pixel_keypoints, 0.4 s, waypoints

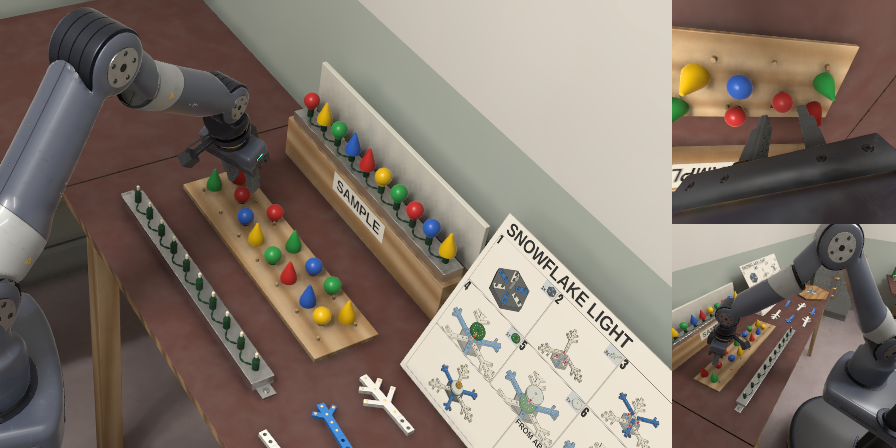R -162 -78 1952, 9 54 84, -80 -46 38, 36. Camera 2113, 11 -74 -66

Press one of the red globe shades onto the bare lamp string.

R395387508
